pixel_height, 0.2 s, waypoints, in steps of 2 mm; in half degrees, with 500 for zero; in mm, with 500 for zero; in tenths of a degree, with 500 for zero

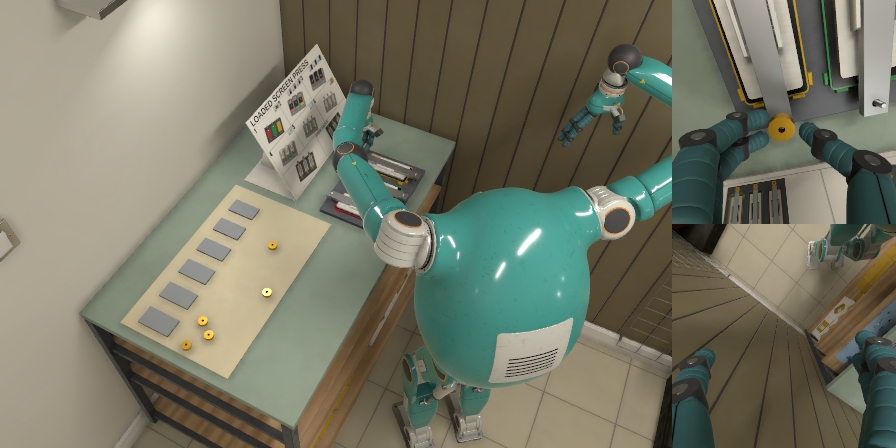R 666 1109 1167, 0 100 0, -97 0 -23, 126, tips 0 -75 146, 12 74 147, -12 74 147. L 80 1400 1402, 0 100 0, -69 0 -72, 27, tips 0 23 145, 12 -22 147, -12 -22 146. Base. Camera 2262, 0 79 62, 100 0 0

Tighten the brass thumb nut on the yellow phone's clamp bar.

R590133577 L358148431500500500501t500500500i500500500m500501500 B500500500
